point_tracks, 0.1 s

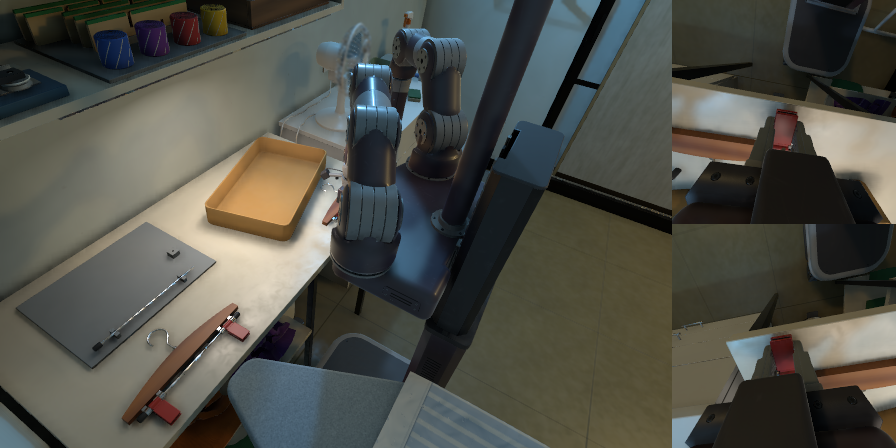R 149 -134 1425, -9 73 68, -52 55 -66, 27. L 40 -27 1269, -8 74 67, -51 55 -66, 27. Base. Camera 1678, 8 -74 -67
0: (382.6, 157.0, 1.344)
1: (379.9, 182.1, 1.441)
2: (373.9, 188.5, 1.410)
10: (351.5, 184.0, 1.189)
11: (343.8, 218.4, 1.253)
12: (351.1, 210.5, 1.284)
base: (0.000, 0.000, 0.000)

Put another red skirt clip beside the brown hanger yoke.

0: (382.5, 157.0, 1.344)
1: (378.2, 183.9, 1.432)
2: (375.6, 186.6, 1.419)
10: (350.8, 186.0, 1.194)
11: (345.3, 217.8, 1.267)
12: (348.3, 214.5, 1.281)
